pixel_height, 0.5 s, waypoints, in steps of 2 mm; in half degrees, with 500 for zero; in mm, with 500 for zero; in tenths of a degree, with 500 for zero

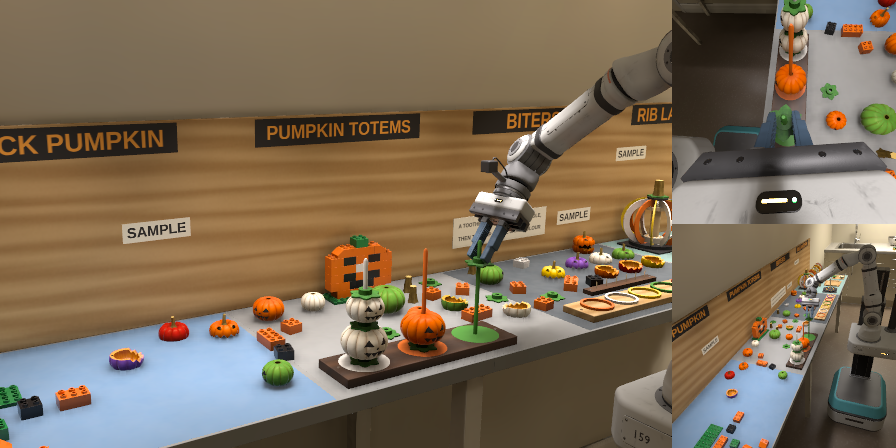R 277 355 1320, -48 78 -39, -64 -1 77, 22. Base. Camera 1334, 0 22 98, 100 -1 0

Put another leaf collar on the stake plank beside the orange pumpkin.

R476301442500502500495
